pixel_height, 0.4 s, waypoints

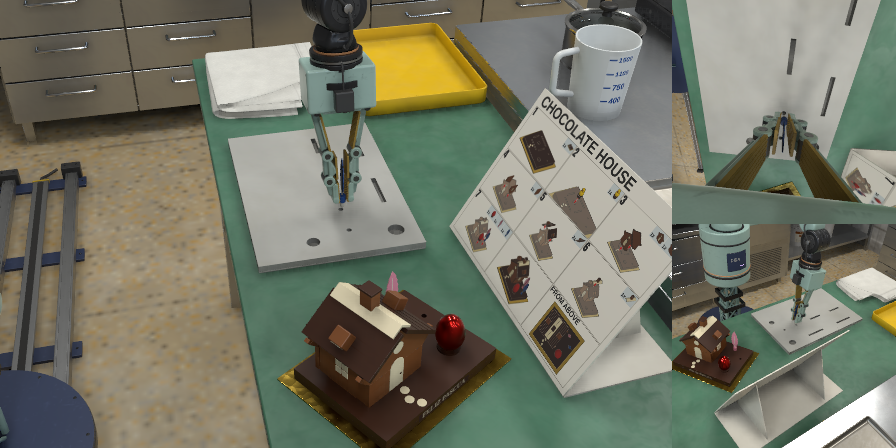R 9 844 1220, 4 99 -14, 98 -1 21, 13. Camera 909, 0 61 80, 100 0 0

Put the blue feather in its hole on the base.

R374220085502550501496
